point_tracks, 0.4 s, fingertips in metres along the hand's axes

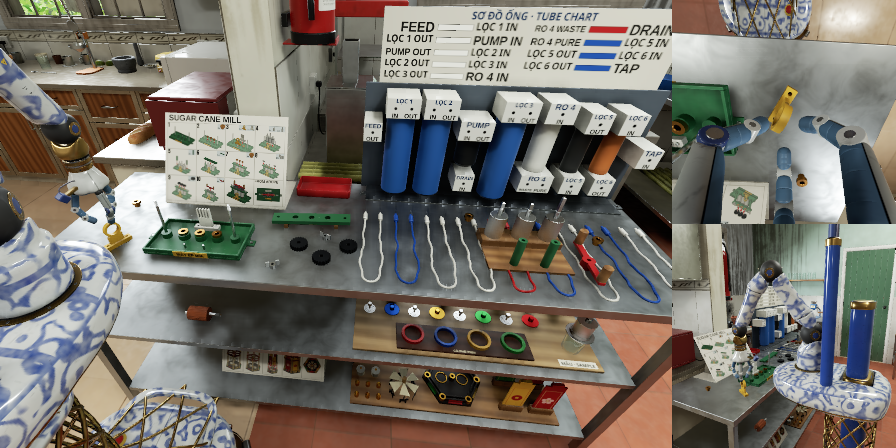R -643 -22 955, 1 80 60, -84 -32 44, 40, tips 0 -28 147, 24 14 147, -24 14 146. Base. Camera 649, 0 -80 -59
0: (84.9, 176.8, 0.883)
1: (109.7, 218.3, 0.942)
2: (98.2, 211.6, 0.968)
3 thumb: (0.000, -0.028, 0.147)
4 index: (0.024, 0.014, 0.147)
5 middle: (-0.024, 0.014, 0.146)
base: (0.000, 0.000, 0.000)

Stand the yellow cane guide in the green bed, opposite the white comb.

0: (87.5, 182.2, 0.892)
1: (111.9, 223.0, 0.950)
2: (100.4, 216.1, 0.977)
